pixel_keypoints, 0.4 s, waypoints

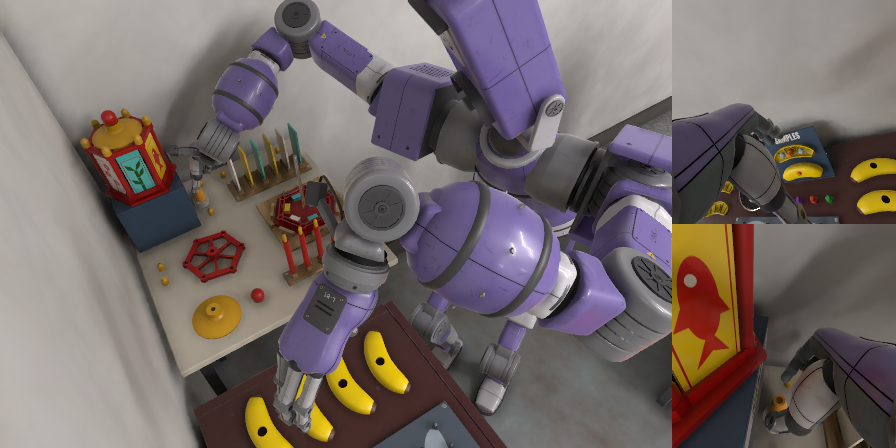R -336 -102 1144, -32 70 64, -26 -71 66, 25, tips 15 19 124, 15 74 126, 6 44 74, -10 40 67. L -19 163 552, 9 66 75, 61 -63 48, 96, tips 15 12 123, 21 -106 124, 4 -106 125, -13 -107 122. Base. Camera 1632, -8 -66 -75

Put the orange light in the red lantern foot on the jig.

R365375501359444503359428499t500501500i500499500m500500500r500500500 L470629500 B500500500
